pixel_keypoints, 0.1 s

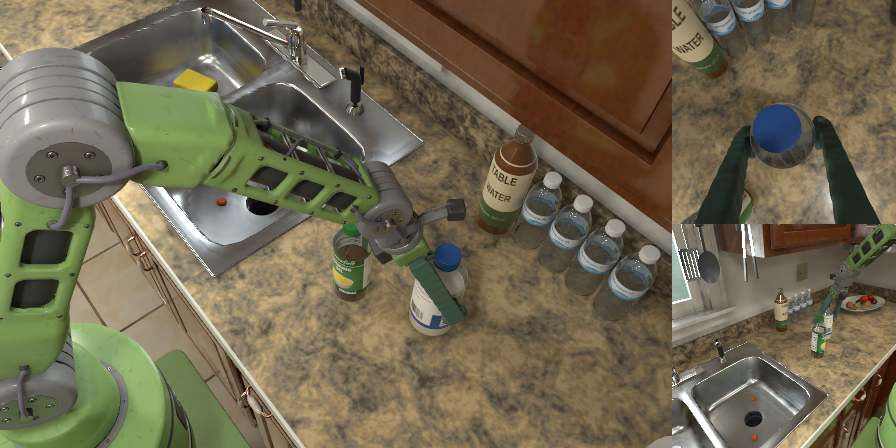R 176 105 1048, 39 42 82, 32 77 -55, 90. Camera 1050, 0 -58 -82

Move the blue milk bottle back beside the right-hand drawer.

R600521521605527516631596523
